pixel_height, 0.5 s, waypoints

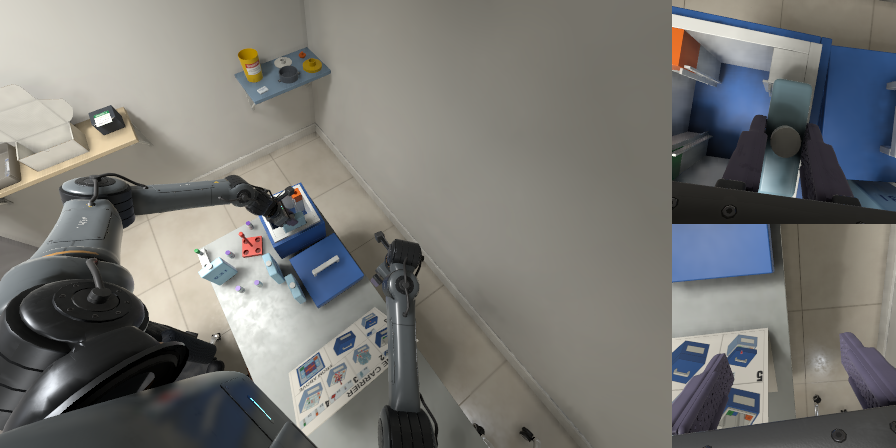R 166 780 190, -1 100 3, 78 -1 63, 94. L -173 839 417, 33 93 18, 49 0 -87, 32. Base. Camera 1072, 0 91 42, 100 0 0

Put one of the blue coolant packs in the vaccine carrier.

R386271292 L292222191500500500468 B500500500
